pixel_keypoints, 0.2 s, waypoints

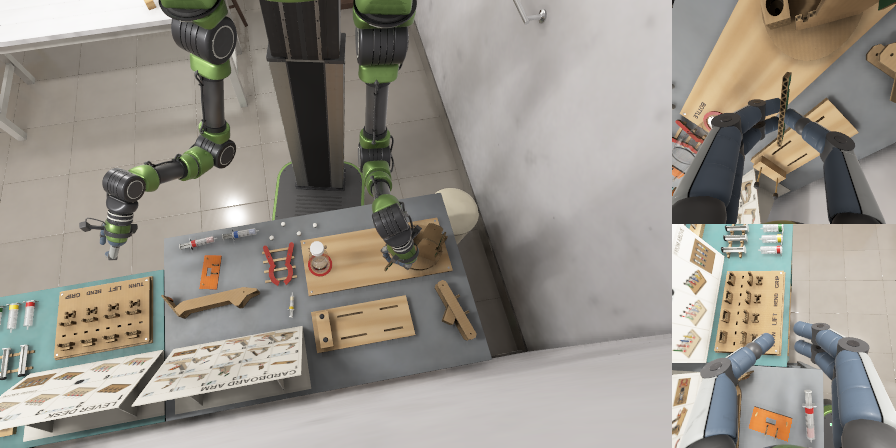R -653 66 1099, -60 46 66, -29 -89 36, 21, tips 0 -20 146, 12 19 147, -12 19 146. L 179 107 1170, -4 31 95, 74 65 -17, 0, tips 0 7 144, 12 -10 146, -12 -10 146. Base. Camera 2096, -1 -37 -93

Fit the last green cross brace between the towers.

R282505500274545499273521501t500500500i500500500m500500500 L579504502573525501567520501t500473484i500523488m500524487 B500500500
